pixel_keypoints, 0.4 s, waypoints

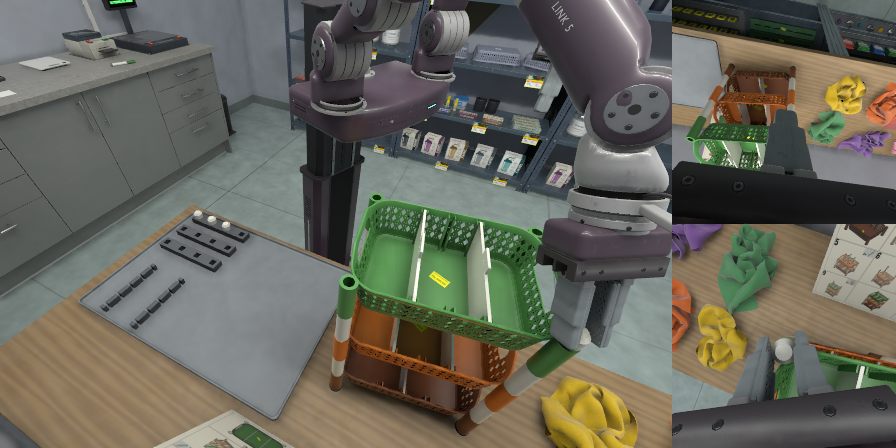R 264 116 324, 1 96 28, -99 4 -9, 23. L 386 -221 559, -21 90 39, 89 34 -29, 0. Base. Camera 680, 5 -73 -68

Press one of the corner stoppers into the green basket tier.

R761511526743663520727665527 L737213501710324501698321501 B500500500
